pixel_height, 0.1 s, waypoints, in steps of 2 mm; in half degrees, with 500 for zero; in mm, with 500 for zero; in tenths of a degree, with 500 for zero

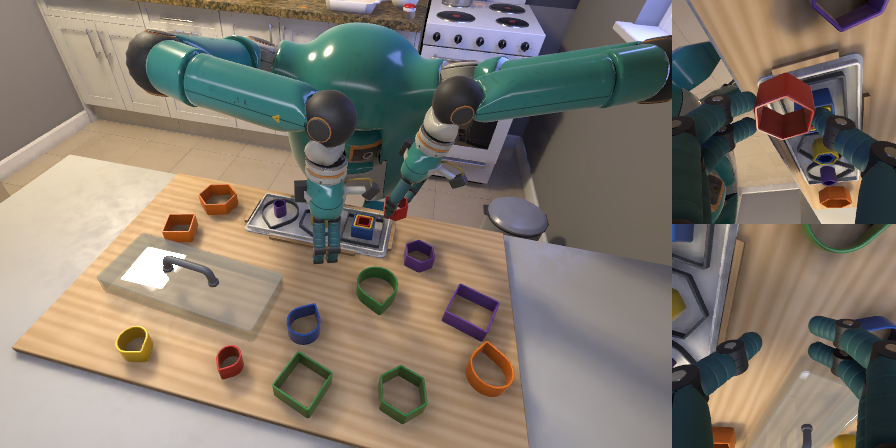R -8 468 449, -3 100 0, 16 1 -99, 36, tips 0 -26 144, 12 27 146, -12 27 146. L 138 466 568, -21 96 16, -56 2 -83, 42, tips 0 30 145, 12 -29 146, -12 -29 146. Base. Camera 1424, 3 68 73, 100 -4 0

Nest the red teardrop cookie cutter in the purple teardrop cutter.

R255303477498448504511t500494501i500505501m500504501 L330196477500518501484t500494499i500505499m500505499 B500500500
